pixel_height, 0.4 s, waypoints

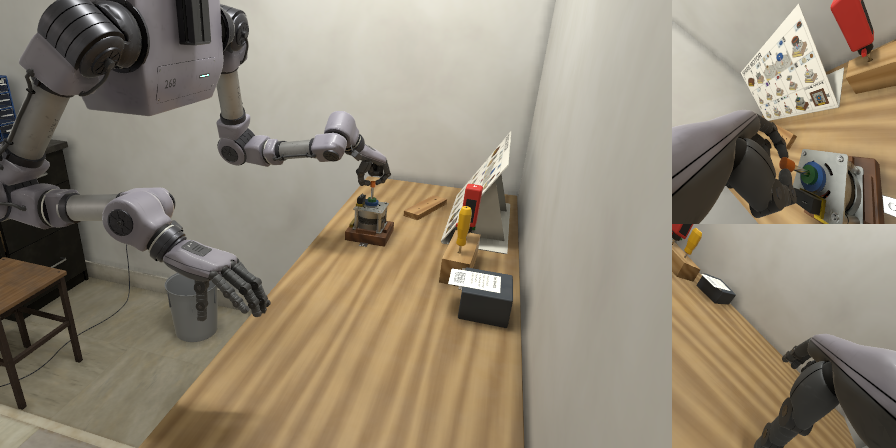R -163 481 706, 31 93 -18, 93 -34 -17, 96, tips 15 -12 123, 26 105 124, 5 106 125, -16 106 122, -40 102 103. L 123 496 1389, 2 98 19, -90 10 -43, 5, tips 15 -31 108, 22 -59 110, 5 -43 68, -12 -41 60, -27 -38 55. Base. Camera 658, 1 41 91, 100 -3 0

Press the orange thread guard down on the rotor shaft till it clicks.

R231308177 L373180176487499501504t500502500i500497500m500500502r500501501l500500501 B500500500
